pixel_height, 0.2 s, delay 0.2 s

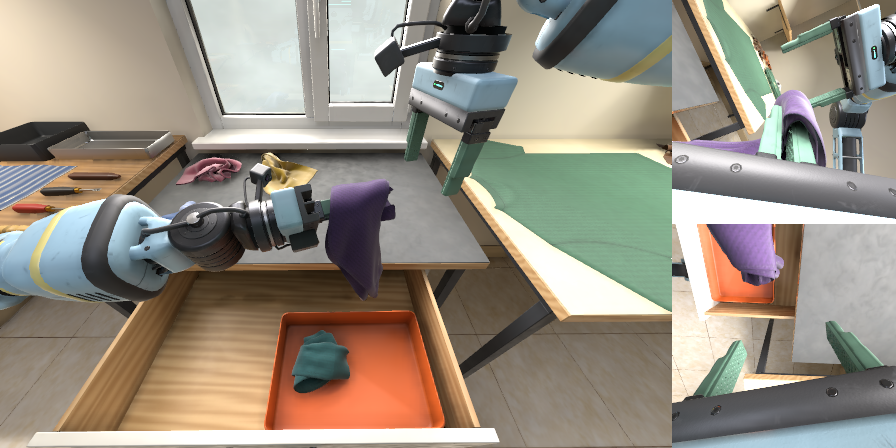R 138 164 297, 0 100 0, -28 0 96, 90. L 38 200 261, 95 -5 30, 14 -82 -56, 7. Base. Head 0 43. Camera 610, 0 68 73, 100 0 0

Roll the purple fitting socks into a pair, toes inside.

R429167446 L361204406468501491501 B500500500
